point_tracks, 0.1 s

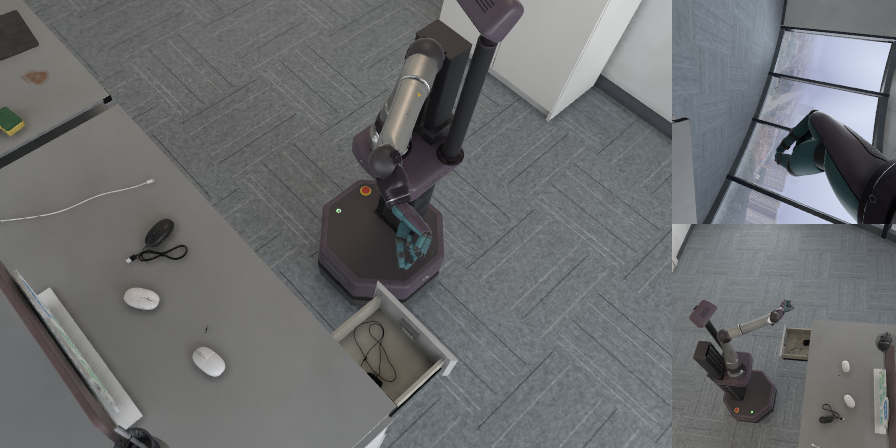R 159 90 1428, -30 95 6, 94 31 -12, 0, tips 15 41 124, 17 52 125, 6 43 70, -10 41 63, -21 39 57. Camera 2449, 4 -51 -86
0: (420.4, 212.4, 1.421)
1: (400.1, 260.8, 1.429)
2: (408.4, 263.6, 1.427)
3: (0.015, 0.041, 0.124)
4: (0.017, 0.052, 0.125)
5: (0.006, 0.043, 0.070)
6: (-0.010, 0.041, 0.063)
7: (-0.021, 0.039, 0.057)

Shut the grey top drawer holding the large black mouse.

0: (422.3, 215.5, 1.433)
1: (402.0, 263.3, 1.442)
2: (410.2, 266.1, 1.439)
3: (0.015, 0.044, 0.123)
4: (0.018, 0.047, 0.124)
5: (0.006, 0.043, 0.069)
6: (-0.010, 0.041, 0.062)
7: (-0.021, 0.040, 0.056)
